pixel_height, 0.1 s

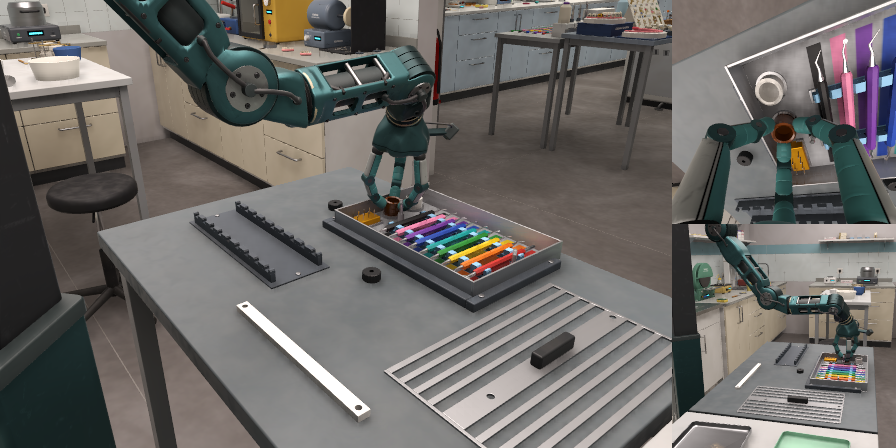R 94 366 902, -9 99 8, -21 6 -98, 25, tips 0 -21 152, 18 10 152, -18 10 152. Base. Camera 402, -1 42 91, 100 2 0

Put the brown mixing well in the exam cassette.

R393200033500500500485t500503499i495498498m505498498 B500500500
